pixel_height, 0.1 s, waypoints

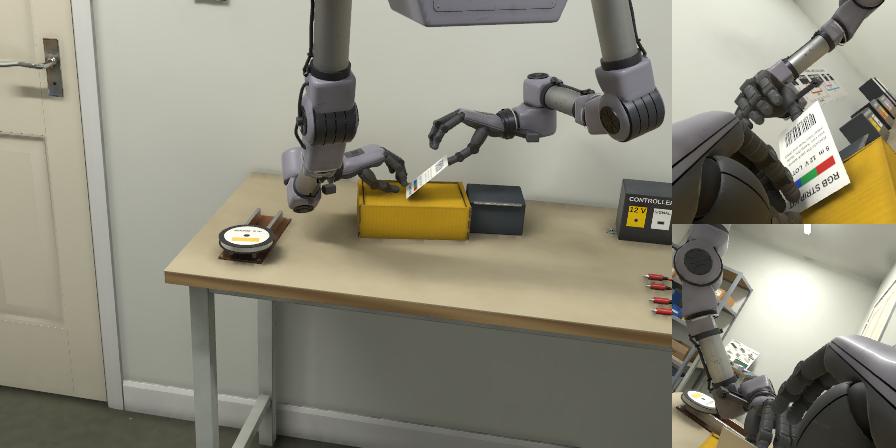R 242 601 1793, -69 69 -20, -71 -71 -1, 33, tips 16 22 124, 22 69 125, 5 70 125, -13 67 121, -32 67 110. L 151 684 1805, 72 66 20, -64 75 -17, 6, tips 14 -37 124, 21 -58 125, 5 -57 125, -12 -58 122, -31 -59 110. Base. Camera 777, 1 40 92, 100 -3 0

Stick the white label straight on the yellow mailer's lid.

R450142198500500500528t500480499i501511500m500511500r499512500l497514500 L395187087500500500517t500517503i500500500m500500500r500500500l500499500 B500500500
